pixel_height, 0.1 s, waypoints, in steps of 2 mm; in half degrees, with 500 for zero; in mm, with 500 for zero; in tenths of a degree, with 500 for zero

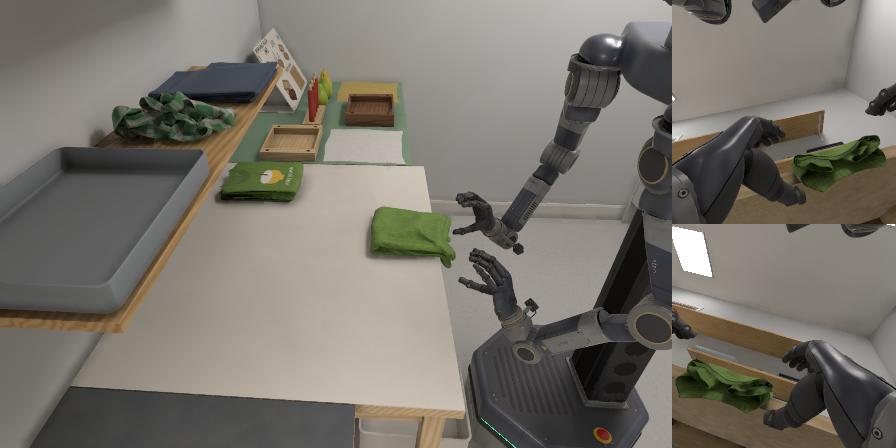R 339 714 1035, -92 -10 -38, 10 -99 4, 78, tips 15 1 124, 21 94 126, 4 94 125, -12 94 122, -28 94 107. L 318 724 832, -80 -18 57, -15 98 11, 84, tips 15 2 125, 21 -96 125, 4 -96 125, -12 -97 122, -28 -98 106. Base. Camera 1505, -1 57 82, 100 2 0

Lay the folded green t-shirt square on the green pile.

R456218396500500500499i500501500m500501500r500500500l500500501 L465266390500500500499t500500500i500501500m500499500r500499500l500500500 B500500500
